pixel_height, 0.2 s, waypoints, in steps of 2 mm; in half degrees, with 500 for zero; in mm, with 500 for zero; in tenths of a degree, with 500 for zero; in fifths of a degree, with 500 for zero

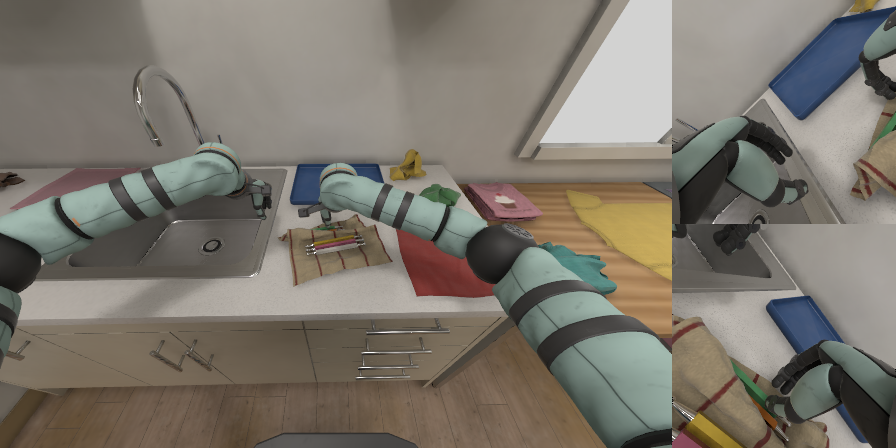R -25 423 461, 1 100 0, -22 0 98, 11, tips 13 28 104, 18 50 105, 3 52 105. L -185 375 452, 9 100 0, 0 0 -100, 30, tips 13 -18 104, 18 -61 105, 4 -61 105. Base. Head 0 35. Camera 1363, 0 68 73, 100 0 0

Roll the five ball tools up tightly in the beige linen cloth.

R326222468500500500503t500498501i500503501m500500501 L264210494500500500501t500500500i500500500m500500500 B500500500
